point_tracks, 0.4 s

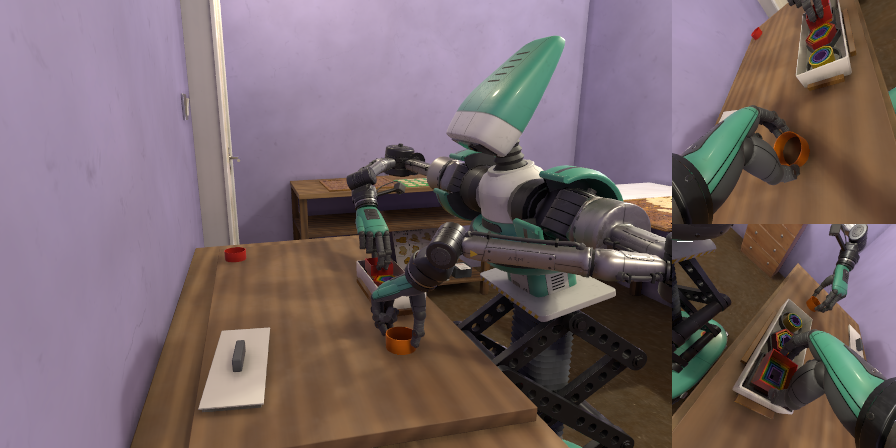R 109 93 1192, 3 97 23, 20 22 -95, 54, tips 15 12 124, 23 81 126, 6 81 125, -10 43 56, -22 42 51. L 119 201 862, 2 97 25, 66 18 -73, 51, tips 14 -12 125, 24 -79 126, 6 -78 125, -10 -40 66, -21 -39 59. Base. Camera 1282, -3 -97 -24
0: (377.4, 213.6, 1.164)
1: (373.5, 255.4, 1.227)
2: (381.9, 264.0, 1.157)
3: (0.015, 0.012, 0.124)
4: (0.023, 0.081, 0.126)
5: (0.006, 0.081, 0.125)
6: (-0.010, 0.043, 0.056)
7: (-0.022, 0.042, 0.051)
10: (400.7, 270.3, 0.833)
11: (414.6, 338.6, 0.836)
12: (385.1, 325.2, 0.888)
13: (0.014, -0.012, 0.125)
14: (0.024, -0.079, 0.126)
15: (0.006, -0.078, 0.125)
16: (-0.010, -0.040, 0.066)
17: (-0.021, -0.039, 0.059)
base: (0.000, 0.000, 0.000)

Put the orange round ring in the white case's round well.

0: (376.9, 214.2, 1.165)
1: (373.8, 256.7, 1.221)
2: (380.5, 263.6, 1.165)
3: (0.015, 0.024, 0.123)
4: (0.023, 0.076, 0.125)
5: (0.006, 0.074, 0.124)
6: (-0.011, 0.044, 0.055)
10: (400.6, 270.7, 0.832)
11: (411.0, 337.4, 0.842)
12: (388.4, 327.0, 0.882)
13: (0.016, -0.024, 0.123)
14: (0.023, -0.074, 0.125)
15: (0.006, -0.073, 0.124)
16: (-0.010, -0.040, 0.063)
17: (-0.021, -0.039, 0.056)
